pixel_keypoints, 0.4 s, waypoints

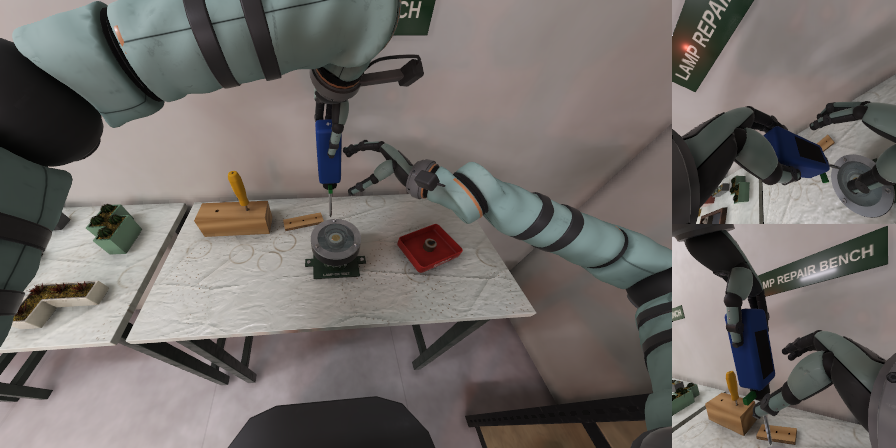R 30 -103 439, -90 21 39, -7 -93 35, 75, tips 13 -5 105, 18 83 106, 4 83 105. L -10 -142 404, -3 69 72, 35 69 -64, 36, tips 5 -13 104, 19 -59 105, 6 -63 105. Base. Head -4 40. Camera 536, 1 -67 -74

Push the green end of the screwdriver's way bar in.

R556401530497461530494401524t500500500i500500500m500500500 L494254499497385511490369488t508467491i498520493m500512496 B500501500 E500500
